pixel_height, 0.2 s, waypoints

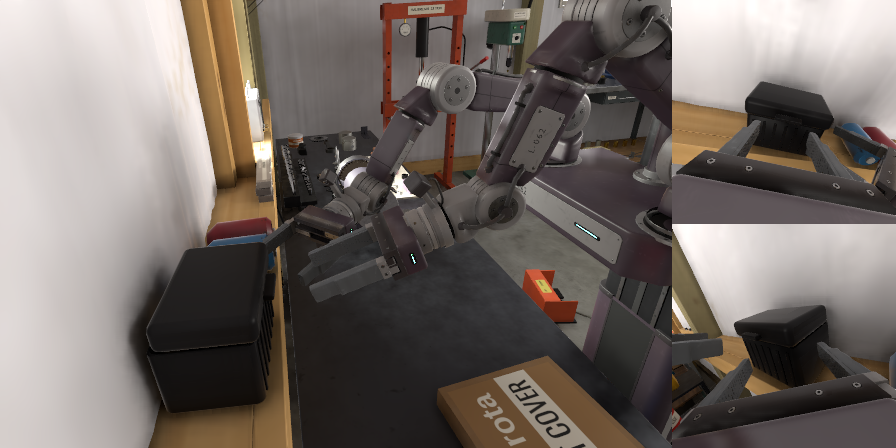R -116 376 606, -63 18 -75, -76 1 64, 110. L -42 329 504, -93 35 -7, -7 0 100, 79. Camera 483, -2 45 89, 100 6 0

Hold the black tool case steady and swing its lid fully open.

R263274097501506499500 L295275146500500495495
